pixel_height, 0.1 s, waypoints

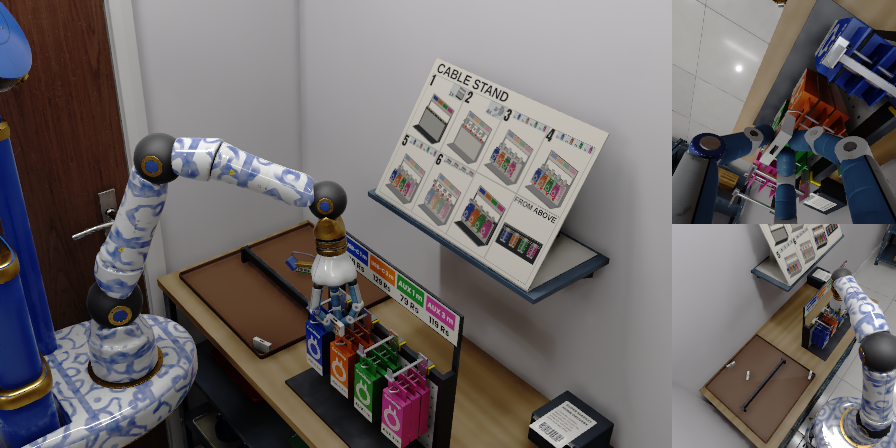R 9 1042 1273, 8 97 -22, 82 6 58, 13, tips 0 -19 146, 10 7 143, -9 8 144. Base. Camera 1290, 0 54 84, 100 0 0

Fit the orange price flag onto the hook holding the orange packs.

R337320248499500501504t500498500i502501500m497501501
